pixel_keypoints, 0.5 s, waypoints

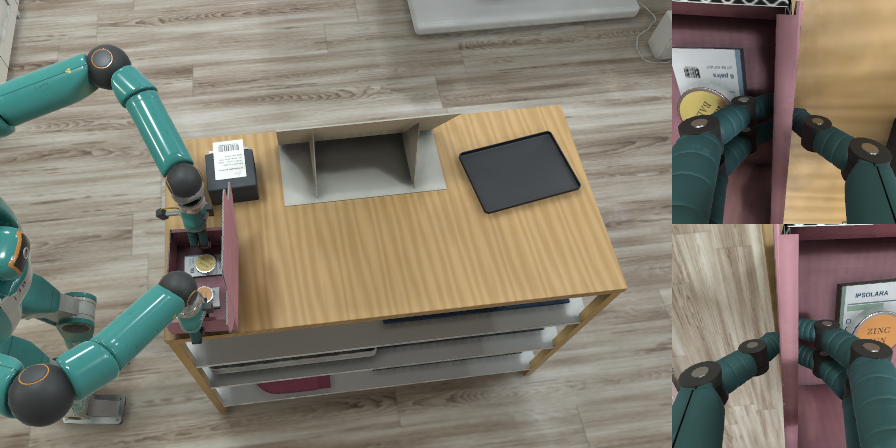R -301 226 1384, -2 44 90, -8 -90 43, 4, tips 0 -9 145, 12 12 146, -12 12 146. L -318 31 1491, -2 51 86, -7 -86 51, 3, tips 0 11 145, 12 -10 146, -12 -10 146. Base. Camera 2203, 1 -47 -88

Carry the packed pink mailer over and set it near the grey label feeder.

R359629508369659509368647507t500510496i500490496m500491496 L362482508371516507371525509t500489495i500509496m500510496 B500500500
